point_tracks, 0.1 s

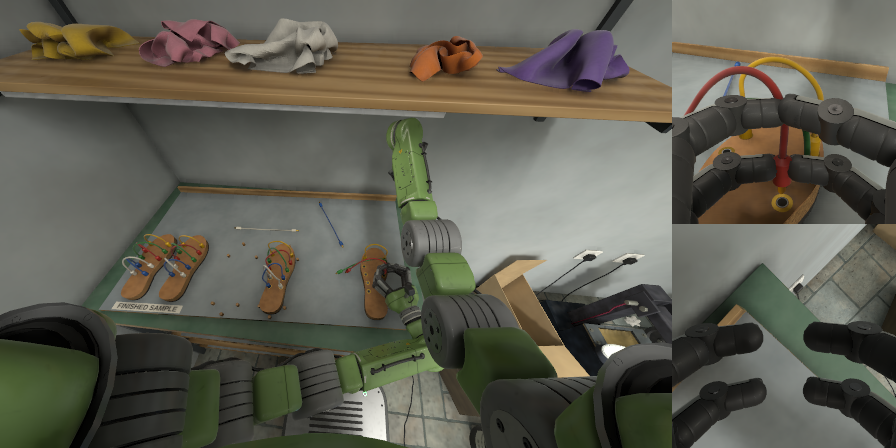R 264 -149 820, 32 35 88, 65 59 -47, 21, tips 19 -18 131, 18 19 131, -18 19 130, -18 -19 130. L 156 133 717, -31 -73 61, 95 -25 19, 0, tips 22 4 128, 18 -5 132, -18 -11 130, -18 10 130. Base. Camera 730, 0 -62 -78
0: (405.7, 163.2, 0.714)
1: (402.7, 179.4, 0.830)
2: (411.7, 185.1, 0.810)
3: (0.019, -0.018, 0.131)
4: (0.018, 0.019, 0.131)
5: (-0.018, 0.019, 0.130)
6: (-0.018, -0.019, 0.130)
10: (402.3, 299.7, 0.644)
11: (386.5, 263.8, 0.719)
12: (380.8, 265.5, 0.716)
13: (0.022, 0.004, 0.128)
14: (0.018, -0.005, 0.132)
15: (-0.018, -0.011, 0.130)
16: (-0.018, 0.010, 0.130)
base: (0.000, 0.000, 0.000)

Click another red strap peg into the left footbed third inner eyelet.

0: (405.6, 163.2, 0.714)
1: (402.7, 179.5, 0.829)
2: (411.6, 185.1, 0.810)
5: (-0.018, 0.018, 0.131)
10: (402.1, 299.9, 0.645)
11: (386.4, 264.0, 0.721)
12: (380.7, 265.8, 0.717)
13: (0.017, -0.019, 0.106)
14: (0.018, 0.032, 0.090)
15: (-0.018, 0.026, 0.095)
16: (-0.018, -0.027, 0.094)
base: (0.000, 0.000, -0.001)
